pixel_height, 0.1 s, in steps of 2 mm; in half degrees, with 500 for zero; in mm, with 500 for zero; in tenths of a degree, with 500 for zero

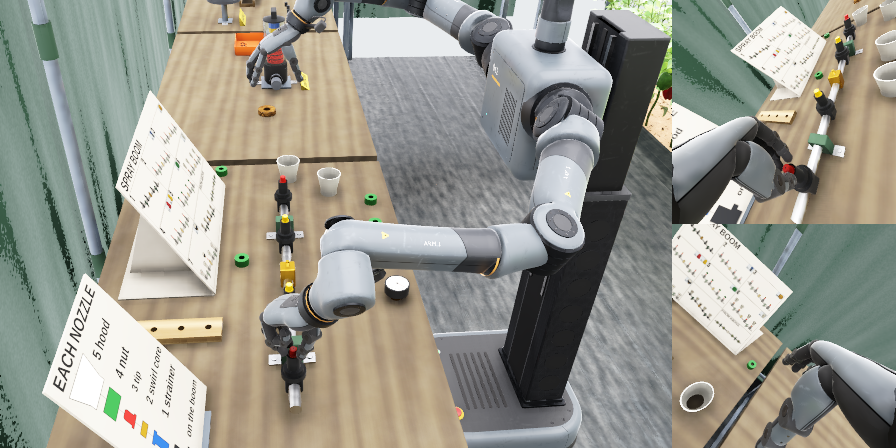R -138 629 1534, 0 100 2, -98 0 -19, 96, tips 17 -13 122, 29 106 123, 6 107 125, -18 107 121. L -51 751 726, 0 100 0, 83 0 -56, 13, tips 16 -32 123, 25 -64 125, 6 -60 124, -13 -42 58. Base. Camera 1716, 1 57 82, 100 -2 0

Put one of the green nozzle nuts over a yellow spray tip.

Rt500500500 L293346482500500500507t500503500i501498500m500494500r500501506 B500500500
